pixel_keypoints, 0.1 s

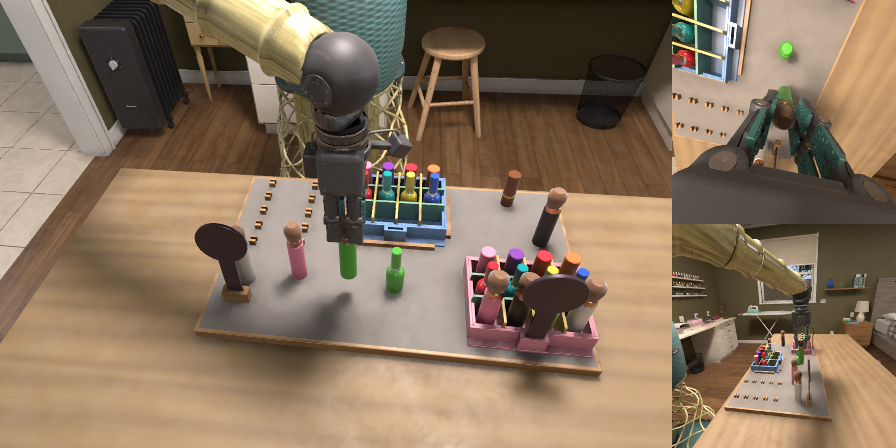R 15 -2 683, 5 69 72, -13 72 -68, 26. Camera 679, -5 -69 -72

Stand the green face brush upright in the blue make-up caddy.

R533352530534440524532469530
